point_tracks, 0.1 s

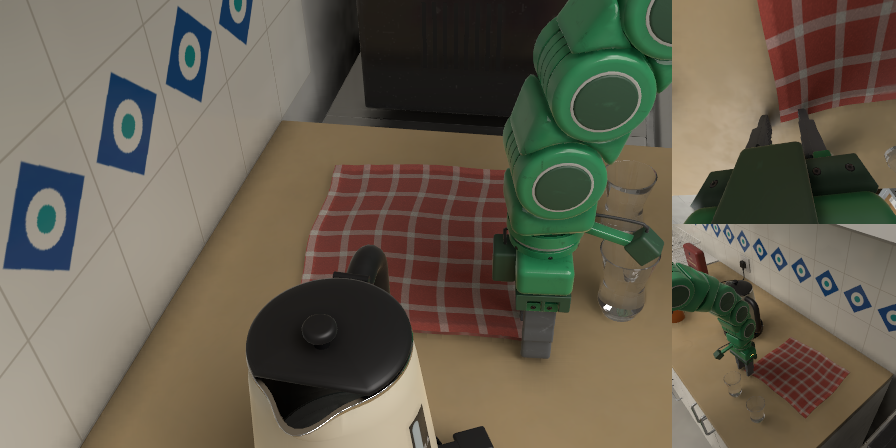R 206 108 781, 10 77 63, 16 -63 76, 40. Camera 616, -10 -77 -63
0: (542.9, 239.1, 0.706)
1: (535.0, 349.4, 0.759)
2: (533.1, 306.6, 0.804)

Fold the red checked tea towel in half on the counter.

0: (543.0, 244.1, 0.710)
1: (534.6, 353.5, 0.763)
2: (532.7, 310.7, 0.808)
